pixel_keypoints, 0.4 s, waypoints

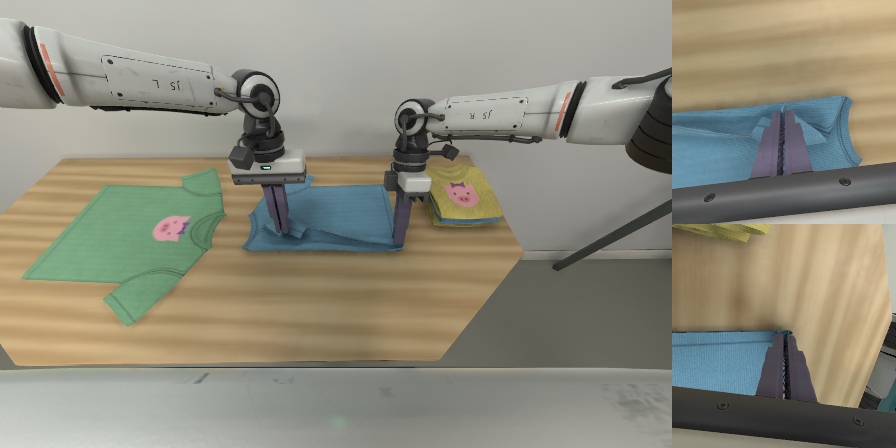R 149 32 535, 1 87 49, 3 49 -87, 3. L -120 5 502, 1 77 63, -100 3 -2, 4. Base. Head 0 54. Camera 1263, 0 -59 -81

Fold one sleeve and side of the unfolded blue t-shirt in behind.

R569450485561518481562524492 L429437384437513412445512412 B500500500 E500500
